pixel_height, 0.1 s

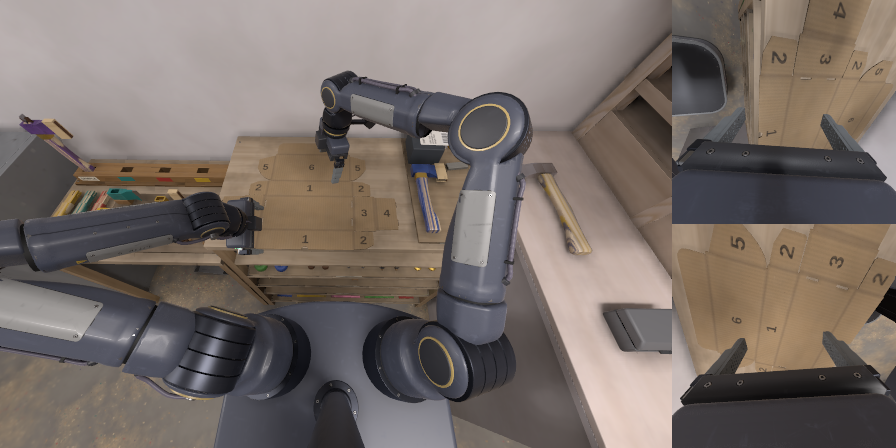R -20 536 516, -14 99 3, 30 7 -95, 110. L -212 595 328, 13 92 37, -4 -37 93, 110. Base. Head 1 60. Camera 693, 0 86 50, 100 0 0

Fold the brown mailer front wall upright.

R316172120496519508500 L258228098 B500500500
